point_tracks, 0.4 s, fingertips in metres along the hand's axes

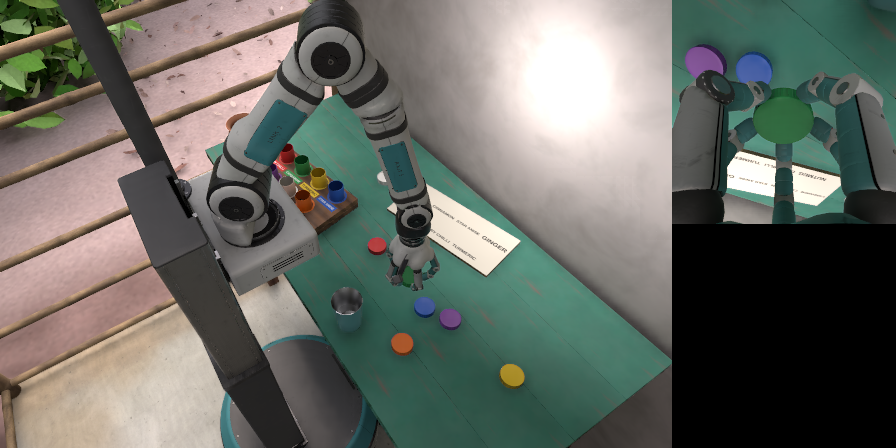R 186 129 1176, 9 65 75, -20 -73 65, 49, tips 0 -32 146, 30 -10 146, 19 26 146, -20 27 146, -32 -10 146. Base. Camera 1123, -9 -64 -76
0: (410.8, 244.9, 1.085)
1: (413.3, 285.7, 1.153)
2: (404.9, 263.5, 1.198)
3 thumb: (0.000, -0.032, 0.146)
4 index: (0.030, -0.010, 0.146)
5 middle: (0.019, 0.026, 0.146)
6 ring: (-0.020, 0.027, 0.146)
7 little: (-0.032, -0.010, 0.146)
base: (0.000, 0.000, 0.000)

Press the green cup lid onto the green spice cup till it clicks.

0: (387.4, 217.1, 1.146)
1: (390.2, 254.9, 1.220)
2: (384.5, 238.9, 1.255)
3 thumb: (0.000, -0.017, 0.140)
4 index: (0.008, -0.003, 0.136)
5 middle: (0.005, 0.006, 0.135)
6 ring: (-0.007, 0.009, 0.137)
7 little: (-0.009, -0.003, 0.136)
